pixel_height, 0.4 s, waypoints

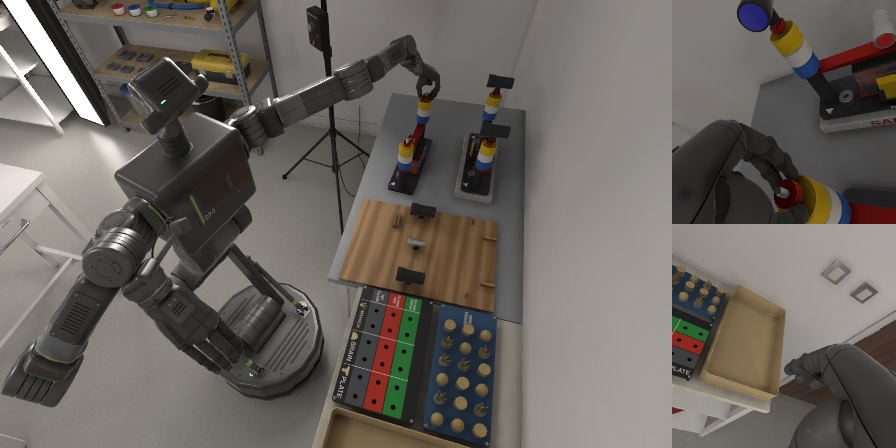R -253 676 279, 0 100 -1, 84 0 -54, 96, tips 15 -12 123, 21 106 124, 4 106 125, -13 107 122, -28 104 102. L 294 898 1286, -1 100 -1, -97 -1 -23, 20, tips 18 -29 124, 24 -66 126, 6 -63 124, -10 -41 61, -21 -39 55. Base. Camera 1126, -4 79 61, 100 5 0

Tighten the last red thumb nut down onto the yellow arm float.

R212335450501500500500 L425095228500427500506t500503500i500497500m500497500r500500501l500500501 B500500500
